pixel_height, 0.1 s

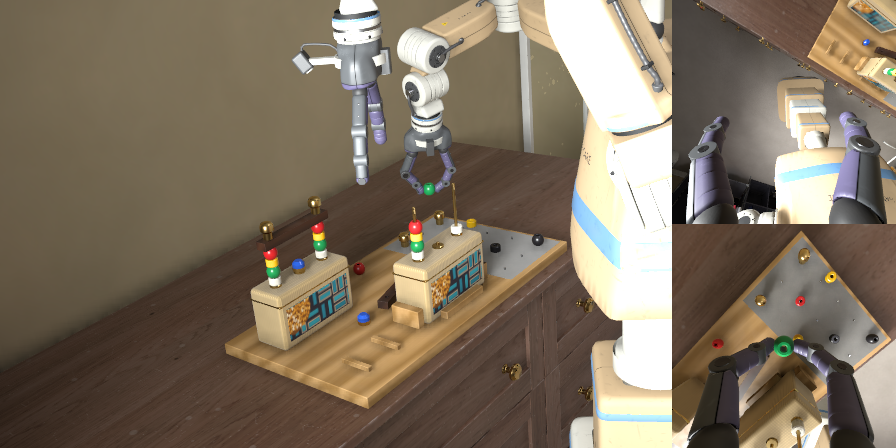R 108 681 1749, -3 96 26, 100 1 5, 17, tips 0 -17 145, 0 16 146. L 0 384 1130, 0 100 0, 19 0 98, 126, tips 0 75 146, 0 -74 147. Base. Camera 858, -5 39 92, 99 12 0

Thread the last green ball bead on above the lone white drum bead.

R433175214500502499485t500515494i500478490 L371151474500500500500 B500500500
